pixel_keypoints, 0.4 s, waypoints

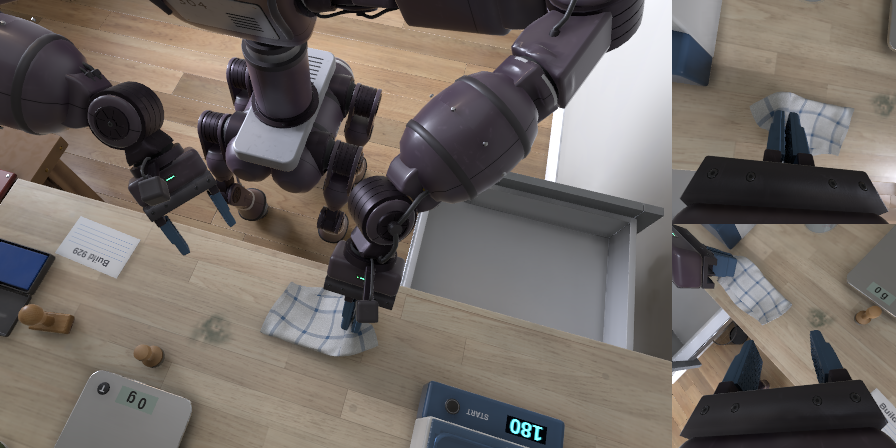R -181 8 615, 43 81 40, -81 54 -22, 60. L 25 132 636, -18 86 48, -95 -28 14, 4. Camera 1625, -2 -42 -91

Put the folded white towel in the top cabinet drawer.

R317396503393486503342532503 L538437309504566329528577327
